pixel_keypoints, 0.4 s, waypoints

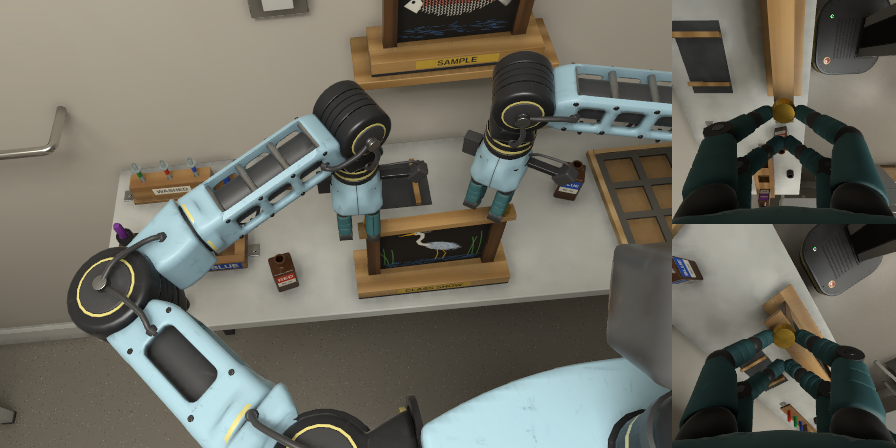R 222 -34 828, 7 51 86, -49 77 -41, 19, tips 18 -17 131, 19 18 131, -19 6 130, -19 -6 130. L 32 -2 827, 7 51 86, 6 86 -51, 19, tips 20 17 130, 19 -18 131, -19 -6 129, -19 6 129. Base. Camera 894, -7 -51 -86

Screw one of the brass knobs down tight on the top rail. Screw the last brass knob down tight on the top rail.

R666386500661435509641494491t500479500i500519500m500529501r500471501 L517424500522531488518464511t499521500i500482499m500471501r500529501 B500500500
